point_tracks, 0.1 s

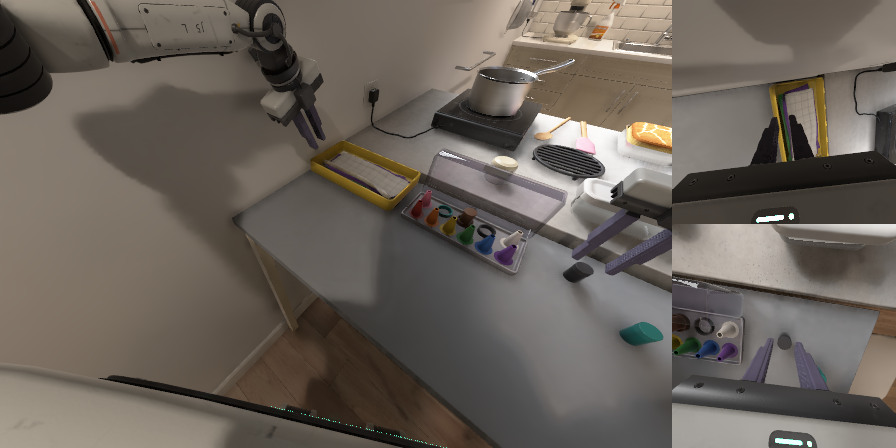R 491 67 422, -1 67 74, 76 48 -43, 40. L -50 -218 577, 26 34 90, 59 -80 13, 20. Base. Head 10 48. Camera 424, 0 -67 -74
0: (666.0, 213.7, 0.333)
1: (576.3, 249.9, 0.435)
2: (616.4, 267.4, 0.409)
10: (296.3, 99.5, 0.469)
11: (320.2, 132.8, 0.580)
12: (310.9, 144.4, 0.575)
base: (0.000, 0.000, 0.000)
head: (0.175, 0.838)

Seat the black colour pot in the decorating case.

0: (665.8, 214.5, 0.334)
1: (576.6, 250.6, 0.435)
2: (616.8, 268.1, 0.410)
10: (296.3, 99.5, 0.469)
11: (320.2, 132.7, 0.580)
12: (310.9, 144.4, 0.575)
